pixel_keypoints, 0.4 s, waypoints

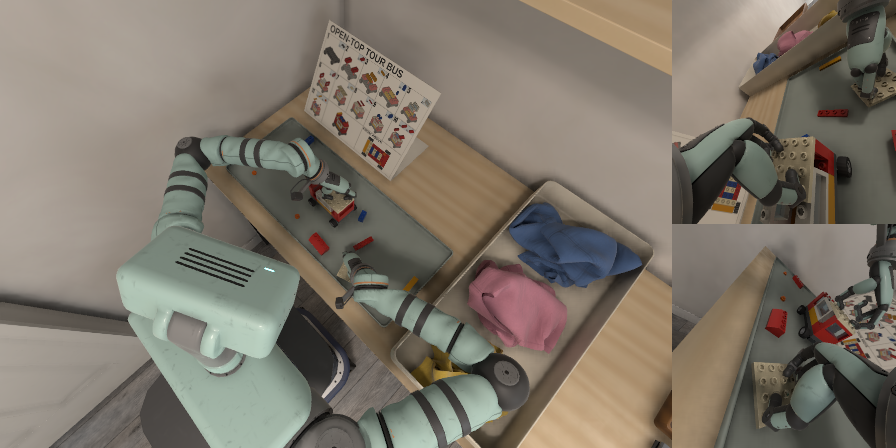R 43 132 900, 4 39 92, -31 -87 38, 17, tips 14 19 91, 15 58 92, 5 38 53. L 7 -71 897, 2 40 92, -100 -4 4, 17, tips 14 -19 90, 14 -59 90, 5 -38 53. Base. Camera 897, -4 -39 -92

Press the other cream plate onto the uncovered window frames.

R514548493515572497513561491t500508497i501491496m500500500 L500427498493461499509462498t499505500i499497500m500500500
